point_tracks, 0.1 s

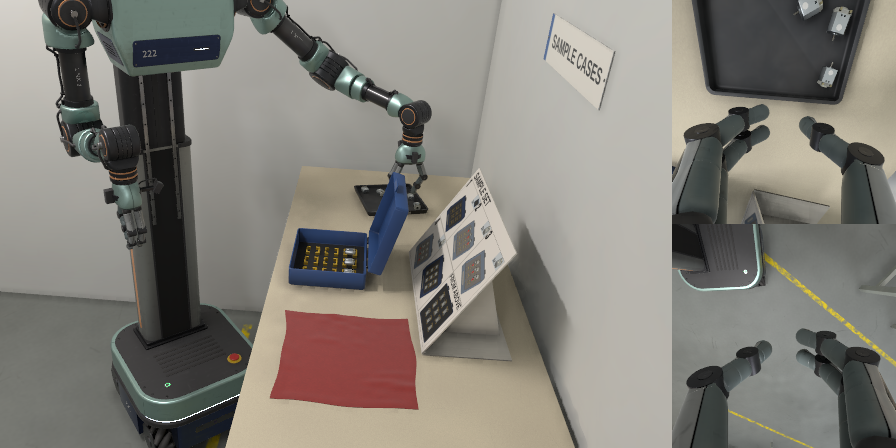R -474 32 1402, -5 88 48, 59 41 -70, 23, tips 0 -21 145, 12 20 147, -12 20 147. L 210 -103 1812, -6 88 47, 97 -6 23, 29, tips 0 24 146, 12 -22 147, -12 -22 147. Base. Camera 845, 5 -88 -47
0: (124.7, 190.1, 1.345)
1: (127.2, 233.1, 1.417)
2: (133.8, 241.0, 1.387)
3: (0.000, -0.021, 0.145)
4: (0.012, 0.020, 0.147)
5: (-0.012, 0.020, 0.147)
10: (409.8, 151.1, 1.755)
11: (412.8, 188.2, 1.818)
12: (397.4, 189.0, 1.807)
13: (0.000, 0.024, 0.146)
14: (0.012, -0.022, 0.147)
15: (-0.012, -0.022, 0.147)
base: (0.000, 0.000, 0.000)

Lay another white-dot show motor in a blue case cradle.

0: (124.7, 190.2, 1.345)
1: (127.2, 233.1, 1.417)
2: (133.8, 241.1, 1.387)
3: (0.000, -0.021, 0.146)
10: (417.6, 150.9, 1.793)
11: (420.8, 187.8, 1.852)
12: (405.1, 187.6, 1.847)
13: (0.000, 0.023, 0.146)
14: (0.012, -0.023, 0.147)
